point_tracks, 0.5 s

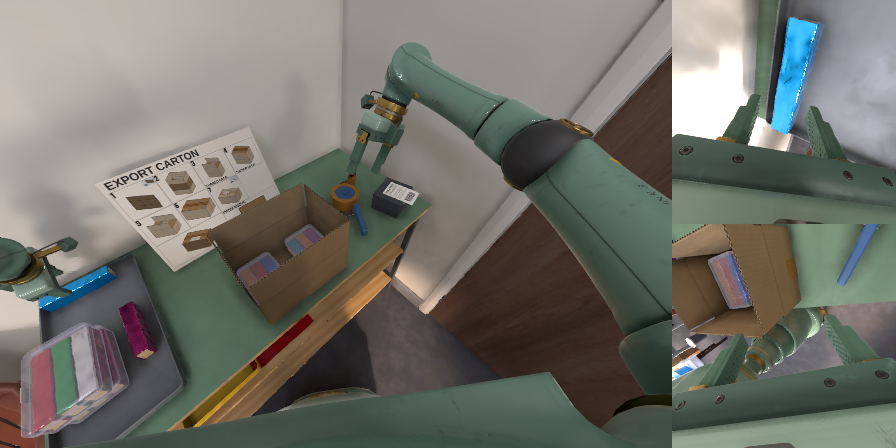R 71 -137 551, -34 79 51, 68 -18 72, 90. L -726 155 589, -35 44 82, 59 79 -17, 53. Base. Head -7 50. Camera 634, 0 -64 -77
0: (385.9, 117.2, 0.489)
1: (349.7, 167.5, 0.512)
2: (375.9, 167.5, 0.590)
10: (22.5, 269.8, 0.490)
11: (64.2, 293.8, 0.582)
12: (53.7, 270.6, 0.595)
base: (0.000, 0.000, 0.000)
head: (-0.121, 0.872)

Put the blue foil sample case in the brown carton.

0: (385.8, 117.1, 0.490)
1: (349.7, 167.4, 0.513)
2: (375.9, 167.4, 0.591)
10: (50.4, 275.7, 0.534)
11: (84.2, 296.7, 0.626)
12: (76.0, 278.3, 0.638)
base: (0.000, 0.000, 0.001)
head: (-0.118, 0.872)
